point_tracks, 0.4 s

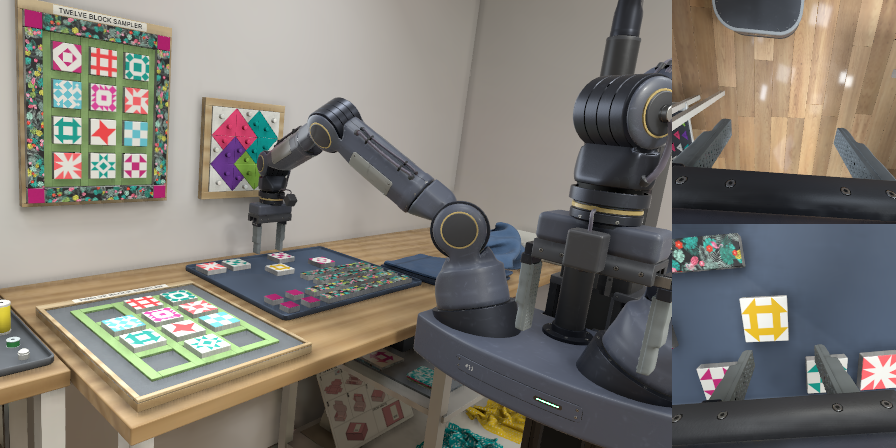R -182 62 1411, -9 98 20, -70 8 -71, 64. L 248 114 532, -9 98 20, 70 20 -69, 110. Base. Camera 421, 9 -98 -19
0: (270.1, 202.2, 1.387)
1: (279.2, 244.6, 1.441)
2: (254.4, 248.0, 1.381)
10: (603.1, 220.1, 0.508)
11: (651.7, 360.9, 0.487)
12: (519.9, 315.3, 0.577)
base: (0.000, 0.000, 0.000)

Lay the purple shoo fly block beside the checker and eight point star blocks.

0: (281.8, 203.1, 1.481)
1: (289.9, 242.9, 1.534)
2: (267.1, 246.0, 1.475)
10: (603.1, 220.1, 0.509)
11: (651.6, 360.8, 0.487)
12: (519.8, 315.3, 0.577)
